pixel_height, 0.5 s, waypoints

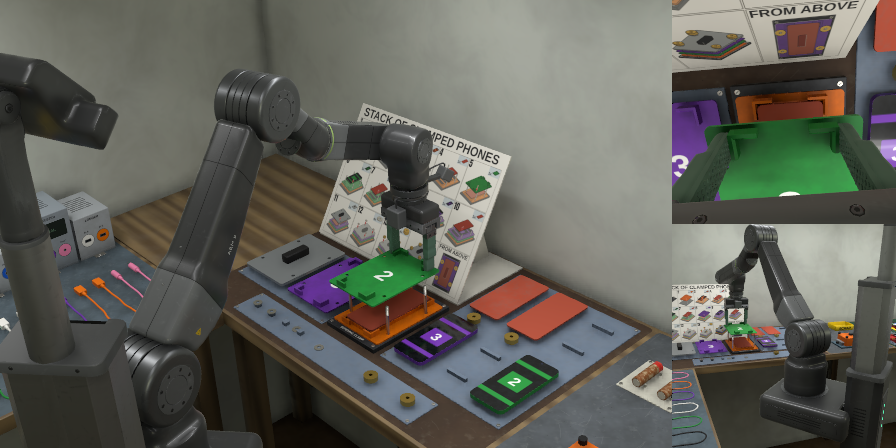R 81 935 1594, 0 100 0, 65 0 -76, 82. Camera 1038, -3 47 88, 100 7 0

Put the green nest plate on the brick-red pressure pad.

R413260093500500500490
